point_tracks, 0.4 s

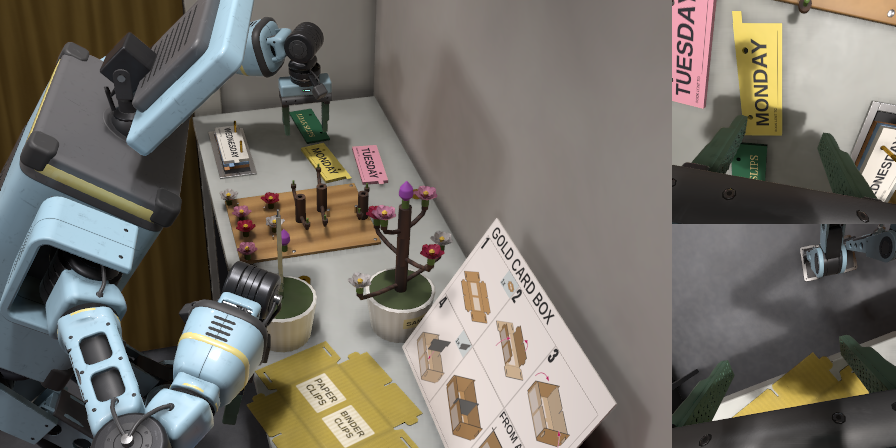R -166 261 1496, -20 79 58, -6 -60 80, 110. L -68 -219 2126, 0 80 60, -98 11 -15, 74. Base. Camera 1183, 0 -80 -60
0: (241.4, 332.6, 1.427)
1: (228.9, 418.5, 1.444)
2: (231.6, 358.2, 1.548)
10: (303.9, 78.7, 2.054)
11: (284.3, 128.2, 2.119)
12: (325.5, 124.2, 2.133)
base: (0.000, 0.000, 0.000)

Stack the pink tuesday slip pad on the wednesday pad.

0: (241.5, 332.7, 1.426)
1: (229.0, 418.6, 1.444)
2: (231.7, 358.3, 1.548)
10: (345.5, 83.9, 2.045)
11: (324.4, 133.2, 2.111)
12: (365.8, 129.7, 2.122)
